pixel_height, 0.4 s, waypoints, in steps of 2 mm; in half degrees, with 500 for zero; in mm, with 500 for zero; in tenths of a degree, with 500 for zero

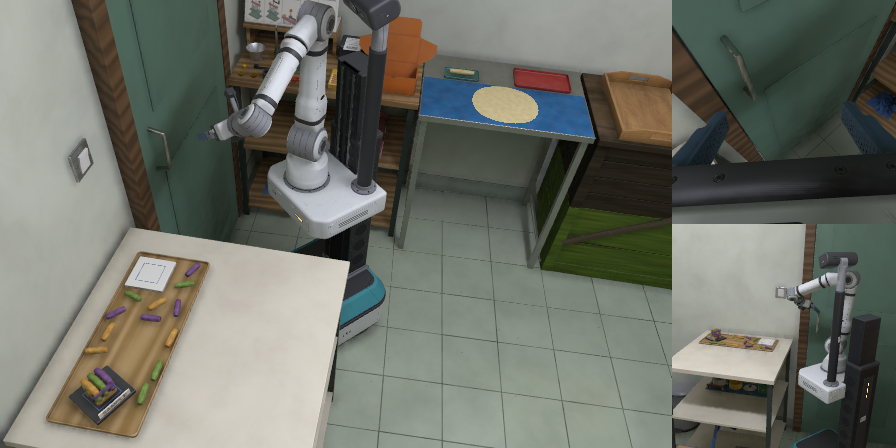R -302 1020 1401, -58 56 59, 71 -1 71, 110. Base. Camera 2180, 3 71 71, 100 -5 0

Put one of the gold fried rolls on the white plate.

R218125581499500500500 B523502647
